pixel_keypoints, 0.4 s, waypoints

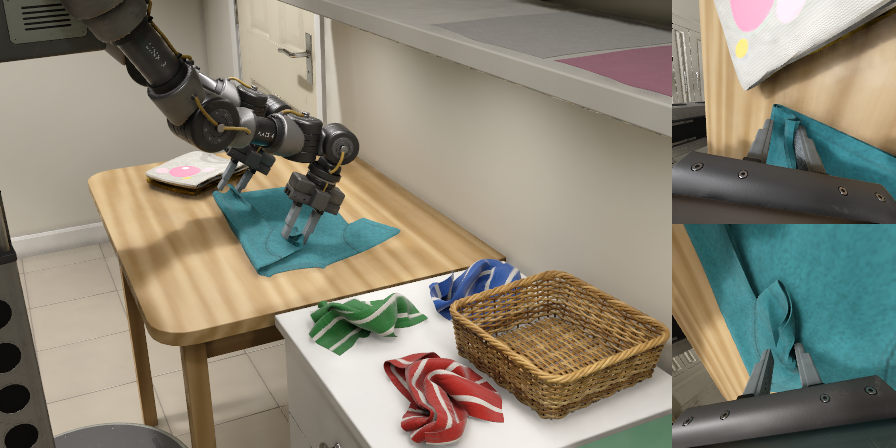R -84 22 1595, -42 88 22, 85 30 44, 30. L -253 -84 1840, -53 83 17, 79 41 47, 30. Camera 691, -2 -91 -40

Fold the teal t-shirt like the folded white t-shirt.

R521388495503470507525471504 L443335495447409505429408510
